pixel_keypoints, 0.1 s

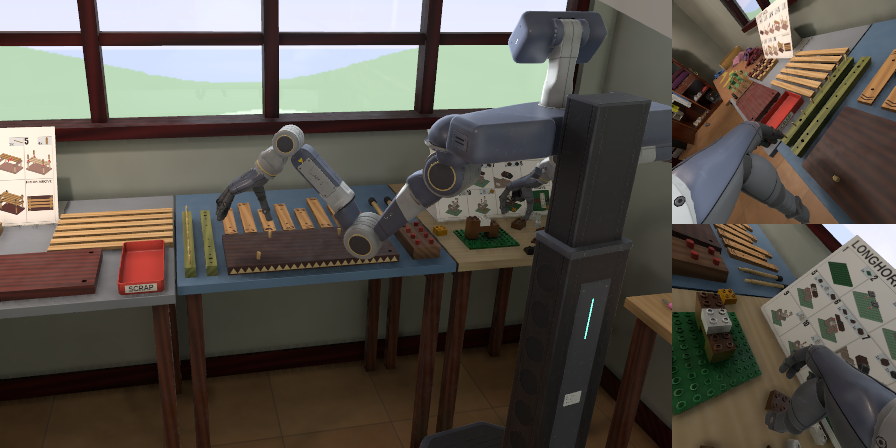R 559 -36 2025, -3 92 39, -74 -28 61, 58, tips 15 9 125, 23 82 126, 6 81 125, -10 40 66, -21 39 60. L -229 -23 1656, -3 92 39, 99 8 -11, 96, tips 15 12 123, 21 -106 124, 4 -106 125, -13 -107 122, -28 -104 102. Base. Camera 804, 3 -92 -39

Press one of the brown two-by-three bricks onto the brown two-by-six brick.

R686429505691486507670478503t500504500i500495500m500496500r499500500l500500500 L408419500 B500500500
